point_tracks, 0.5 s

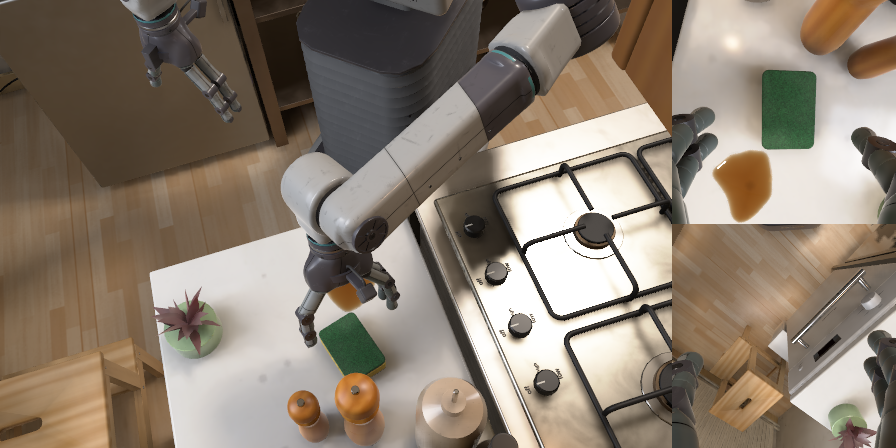R -226 -205 1008, 10 49 87, 87 38 -31, 126, tips 0 -75 146, 12 74 147, -12 74 147. L 19 131 909, 16 72 68, -87 43 -25, 109, tips 0 64 145, 12 -62 147, -12 -62 147. Camera 951, -10 -49 -86
0: (166.1, 36.1, 0.904)
1: (154.8, 78.5, 1.031)
2: (229.0, 107.9, 0.985)
3: (0.000, -0.075, 0.146)
4: (0.012, 0.074, 0.147)
5: (-0.012, 0.074, 0.147)
10: (335.4, 257.6, 0.827)
11: (308.8, 336.9, 0.892)
12: (387.2, 294.5, 0.925)
13: (0.000, 0.064, 0.145)
14: (0.012, -0.062, 0.147)
15: (-0.012, -0.062, 0.147)

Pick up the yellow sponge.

0: (166.2, 35.9, 0.904)
1: (154.8, 78.4, 1.031)
2: (229.1, 107.7, 0.985)
10: (334.2, 265.7, 0.842)
11: (312.3, 340.9, 0.908)
12: (381.5, 303.3, 0.938)
13: (0.000, 0.054, 0.145)
14: (0.012, -0.054, 0.146)
15: (-0.012, -0.054, 0.146)
